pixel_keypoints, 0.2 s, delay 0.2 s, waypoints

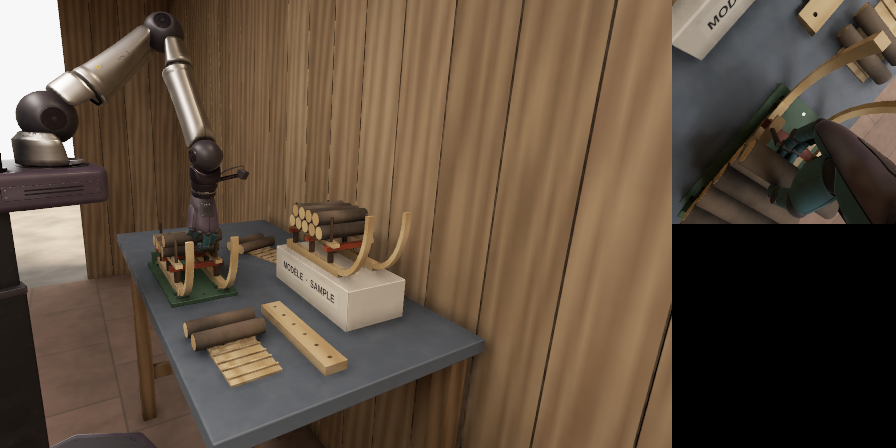R -366 32 1115, -49 49 73, 34 87 -36, 30, tips 14 24 124, 23 69 126, 6 70 125, -11 43 56, -22 42 51. Base. Camera 465, 4 -97 -24

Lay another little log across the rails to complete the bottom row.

R378492501365515499368533504t503522494i499487497m499489497r500500500l501499501 B500500500
